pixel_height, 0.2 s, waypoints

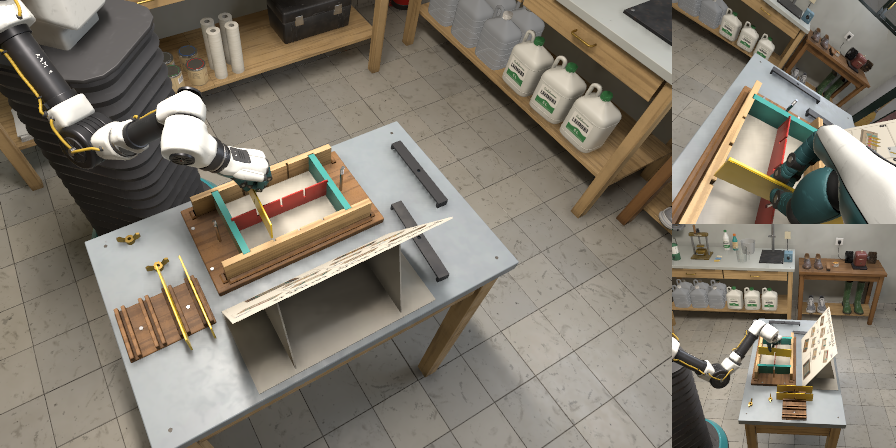R -151 833 661, 0 100 5, 94 -2 34, 0, tips 15 36 124, 23 49 125, 5 52 124, -10 43 56, -22 42 51. Base. Camera 970, 3 83 56, 100 -4 0

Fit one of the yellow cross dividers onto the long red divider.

R251185133502496501500t505515495i500497499m500494497r500500500l501499501 B500500500
